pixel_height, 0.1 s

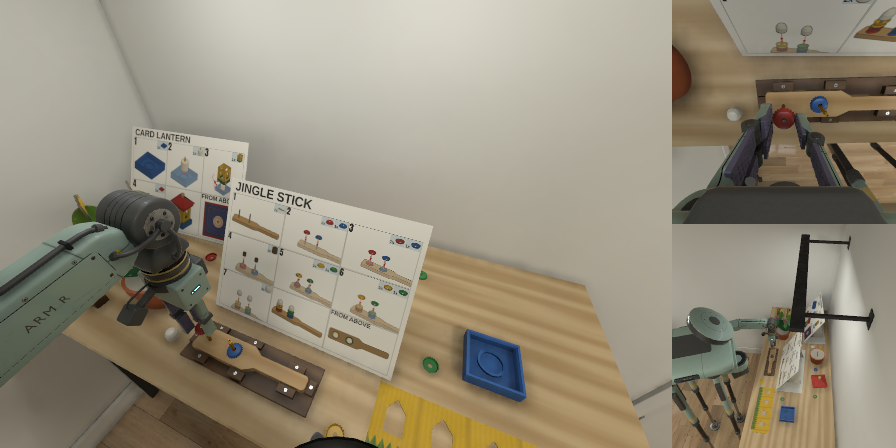R -256 457 277, 0 100 0, 91 0 -40, 29. Base. Camera 543, 0 62 78, 100 0 0

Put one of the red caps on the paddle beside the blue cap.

R200322082500500500490 B500500500
